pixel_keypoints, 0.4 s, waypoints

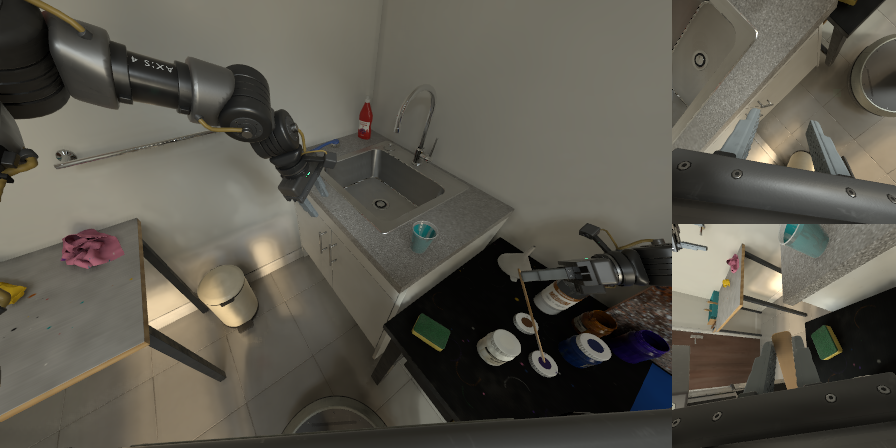R 441 120 518, -85 22 48, 51 13 85, 21. L -45 -55 578, 33 53 78, -39 83 -40, 55. Base. Head -3 46. Camera 747, 0 -69 -72

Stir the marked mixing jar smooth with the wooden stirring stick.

R731567615670584666676594614 L460417501 B500500500
